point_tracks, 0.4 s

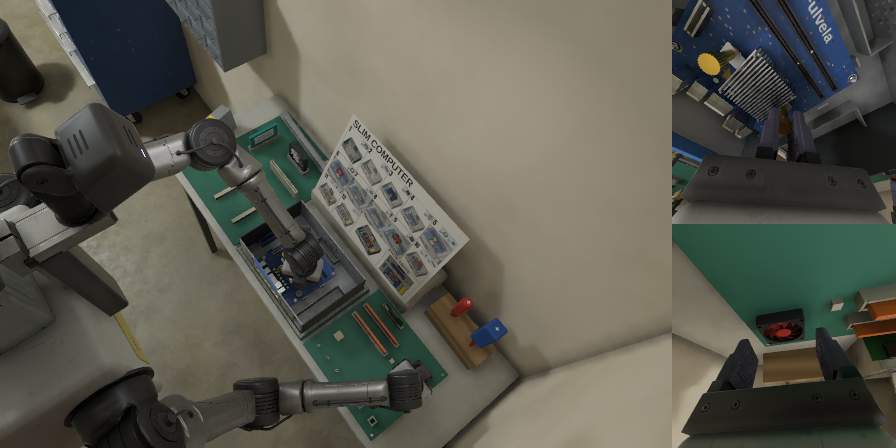R 199 392 1168, 28 17 95, -60 -74 31, 72. L -90 147 1247, -8 44 90, 97 23 -3, 14. Base. Camera 1254, 8 -44 -90
0: (406.9, 384.9, 1.055)
1: (425.1, 392.5, 1.154)
2: (401.5, 362.1, 1.182)
10: (302.4, 260.9, 1.140)
11: (307.9, 278.5, 1.247)
12: (295.7, 275.6, 1.248)
base: (0.000, 0.000, 0.000)

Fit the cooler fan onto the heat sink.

0: (406.9, 384.9, 1.055)
1: (425.1, 392.6, 1.154)
2: (401.5, 362.1, 1.182)
10: (302.5, 260.9, 1.140)
11: (304.0, 281.7, 1.242)
12: (299.7, 272.4, 1.252)
